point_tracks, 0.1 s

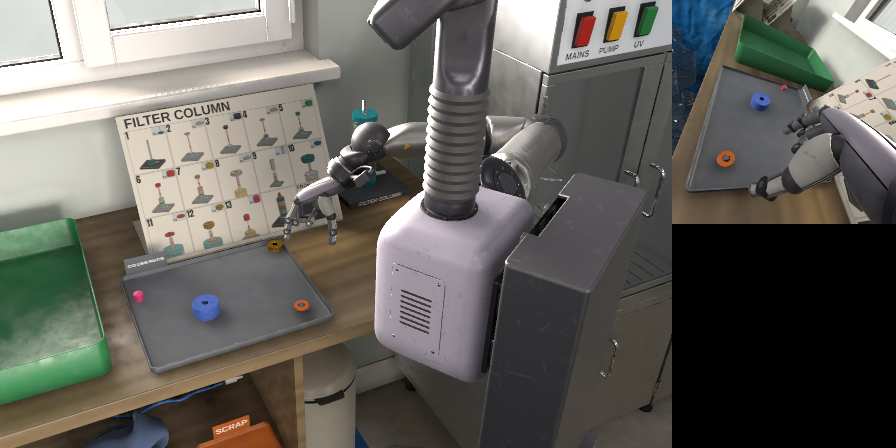R -48 23 1256, -7 98 21, -99 -9 11, 47, tips 13 -1 105, 12 79 106, 5 37 62, -8 34 55. Base. Camera 811, -1 -85 -53
0: (312.3, 169.4, 1.231)
1: (326.8, 237.7, 1.253)
2: (290.1, 234.2, 1.260)
3: (0.013, -0.001, 0.105)
4: (0.012, 0.079, 0.106)
5: (0.005, 0.037, 0.062)
6: (-0.008, 0.034, 0.055)
base: (0.000, 0.000, 0.000)

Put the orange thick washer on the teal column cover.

0: (304.1, 201.8, 1.233)
1: (320.9, 268.7, 1.256)
2: (283.7, 267.0, 1.259)
4: (0.013, 0.080, 0.105)
5: (0.005, 0.036, 0.062)
